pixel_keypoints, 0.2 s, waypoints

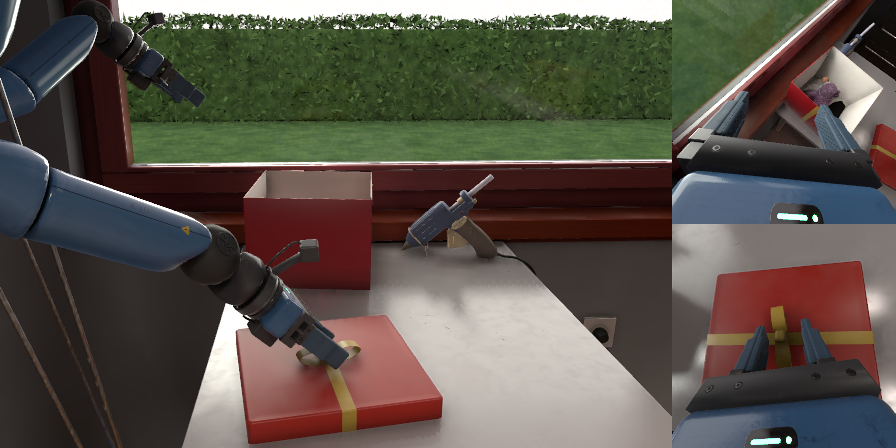R -10 173 837, 66 60 45, 35 28 -89, 47. L -307 -264 1232, 63 48 60, 56 25 -79, 94. Camera 466, 0 -95 -30

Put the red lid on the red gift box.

R432612500485668496499697504 L304252500
